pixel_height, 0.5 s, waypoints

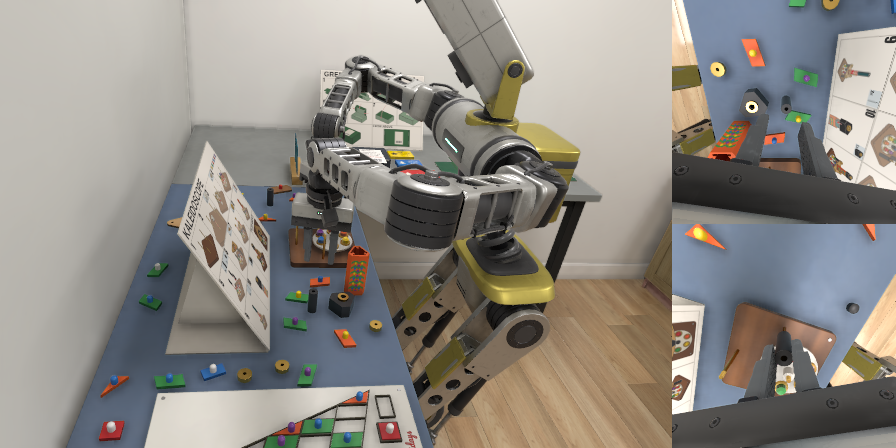R 10 577 1112, 0 100 0, 78 0 63, 18. L 14 523 792, 0 100 0, -99 0 11, 35. Base. Camera 675, 4 49 87, 100 -9 0

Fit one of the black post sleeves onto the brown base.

R319215062500500500497 L319254152 B500500500
